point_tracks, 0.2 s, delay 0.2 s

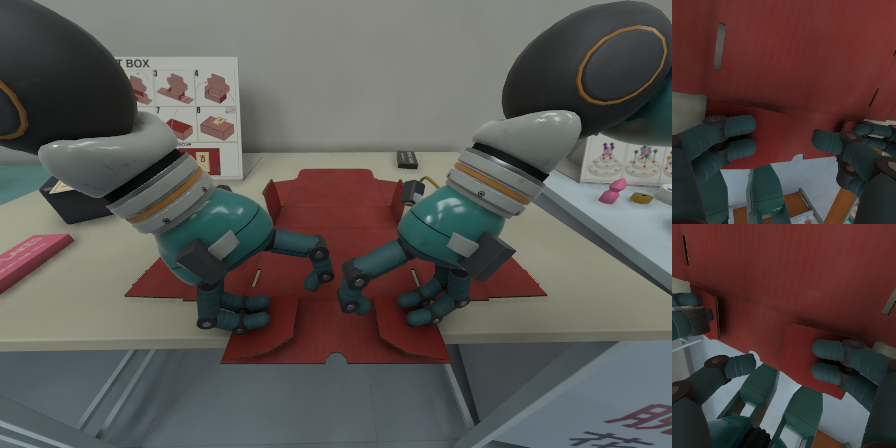R 51 97 243, -42 80 43, 87 23 43, 48, tips 0 -33 129, 12 32 130, -12 32 130. L -51 88 255, 43 68 59, 87 -49 -7, 48, tips 0 33 130, 12 -32 131, -12 -32 131. Base. Head 0 35. Camera 244, 0 -82 -57
0: (453.7, 224.2, 0.191)
1: (355.3, 310.2, 0.228)
2: (404.8, 313.6, 0.258)
3: (0.000, -0.033, 0.129)
4: (0.012, 0.032, 0.130)
5: (-0.012, 0.032, 0.130)
10: (209.9, 230.2, 0.184)
11: (315.8, 285.9, 0.253)
12: (264.7, 313.6, 0.258)
13: (0.000, 0.033, 0.130)
14: (0.012, -0.032, 0.131)
15: (-0.012, -0.032, 0.131)
base: (0.000, 0.000, 0.000)
head: (-0.001, 0.610)

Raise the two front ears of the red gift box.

0: (451.5, 227.0, 0.193)
1: (354.5, 311.9, 0.230)
2: (403.3, 315.2, 0.259)
4: (0.012, 0.031, 0.131)
5: (-0.012, 0.031, 0.131)
10: (212.0, 233.1, 0.186)
11: (316.7, 287.5, 0.254)
12: (266.4, 314.8, 0.259)
15: (-0.012, -0.031, 0.131)
